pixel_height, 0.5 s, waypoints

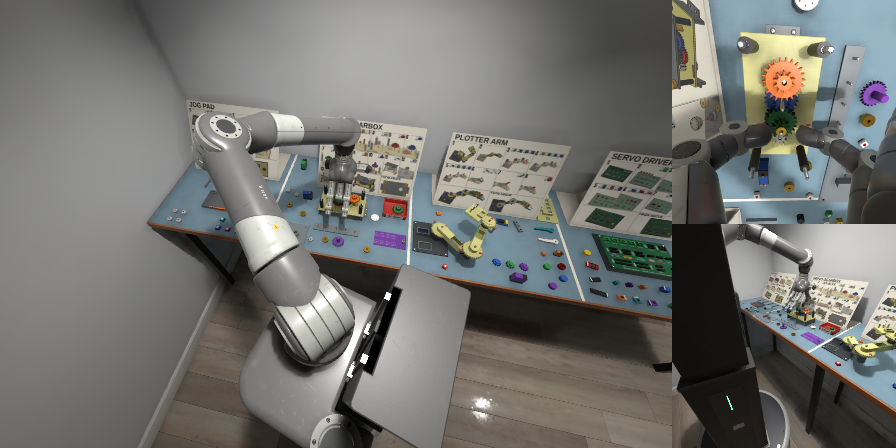R 25 771 670, -1 100 -5, -20 -5 -98, 24, tips 0 -25 158, 30 120 161, 0 23 161, -30 125 157. Base. Head -64 56. Camera 874, 0 83 56, 100 0 0

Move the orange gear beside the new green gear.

R354196095500500500507t500496500i500505496m500504500r500500500 B500500500
